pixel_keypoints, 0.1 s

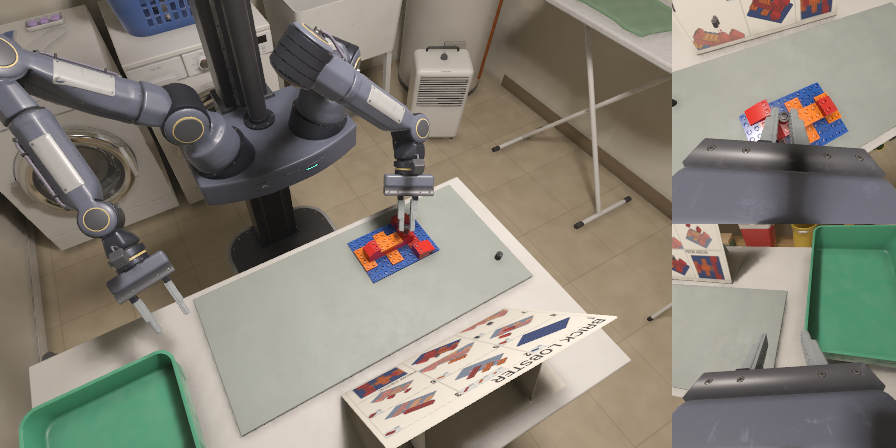R -320 181 806, 50 85 16, -77 53 -36, 47. L 167 4 985, -1 98 18, -100 -1 4, 14. Base. Camera 1748, -2 -59 -81

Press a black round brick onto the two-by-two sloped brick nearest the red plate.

R299561500 L571426502565502501573502502 B500500500
